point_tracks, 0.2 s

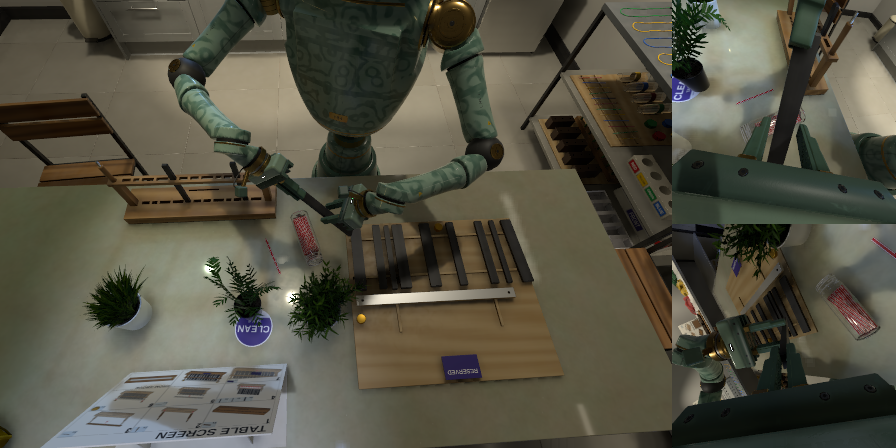R -97 -77 881, 66 52 54, -70 17 69, 9. L -21 -30 938, -72 15 68, 26 -85 46, 37. Base. Camera 1013, 2 -48 -88
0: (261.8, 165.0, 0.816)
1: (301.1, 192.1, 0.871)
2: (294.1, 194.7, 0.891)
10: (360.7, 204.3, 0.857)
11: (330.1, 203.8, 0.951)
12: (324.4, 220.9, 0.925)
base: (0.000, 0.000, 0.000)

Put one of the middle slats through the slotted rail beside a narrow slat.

0: (256.4, 160.2, 0.807)
1: (293.9, 189.2, 0.869)
2: (289.1, 190.3, 0.883)
10: (369.0, 203.4, 0.845)
11: (337.1, 203.1, 0.940)
12: (332.1, 220.7, 0.914)
